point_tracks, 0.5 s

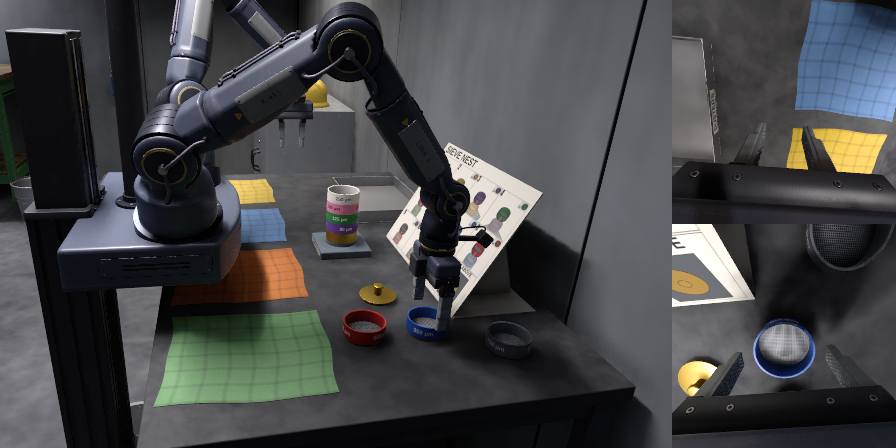R 177 160 977, -5 93 37, 23 37 -90, 101. L -128 -233 1488, -5 93 36, -97 4 -23, 44. Base. Camera 552, 5 -93 -37
0: (436.1, 249.8, 0.932)
1: (416.4, 291.5, 1.031)
2: (441.4, 324.9, 0.922)
10: (291.5, 100.1, 1.445)
11: (279.7, 142.4, 1.481)
12: (301.7, 142.4, 1.496)
base: (0.000, 0.000, 0.000)

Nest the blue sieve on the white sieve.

0: (435.0, 264.6, 0.943)
1: (415.6, 304.5, 1.042)
2: (440.2, 339.0, 0.933)
10: (291.6, 100.1, 1.445)
11: (279.7, 142.4, 1.481)
12: (301.8, 142.4, 1.496)
